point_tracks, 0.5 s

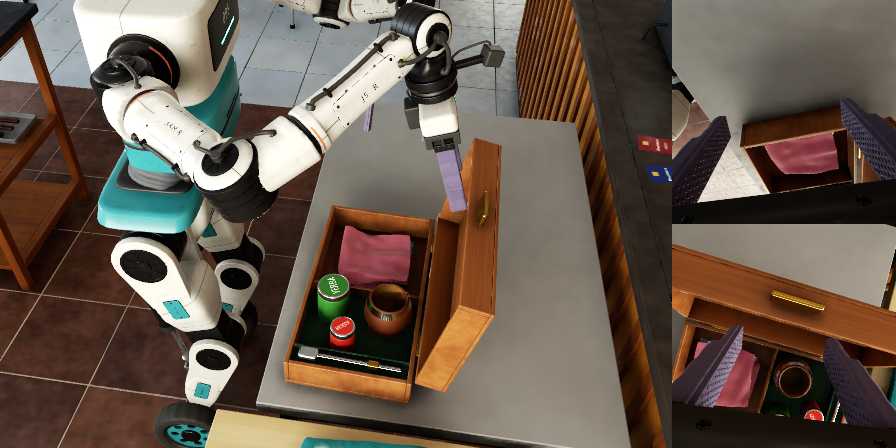R 182 -62 1014, 29 71 64, -6 68 -73, 80. L 124 -193 1373, -11 92 37, 96 20 -20, 110. Base. Camera 973, 0 -72 -69
0: (440.0, 118.0, 0.937)
1: (452.4, 161.8, 1.050)
2: (457.1, 203.8, 0.977)
10: (404.2, 70.4, 1.329)
11: (426.5, 134.5, 1.360)
12: (364.8, 123.8, 1.386)
base: (0.000, 0.000, 0.000)

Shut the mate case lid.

0: (462.3, 114.3, 0.924)
1: (481.3, 160.0, 1.032)
2: (477.9, 202.5, 0.961)
10: (404.2, 70.4, 1.329)
11: (426.5, 134.5, 1.360)
12: (364.9, 123.8, 1.386)
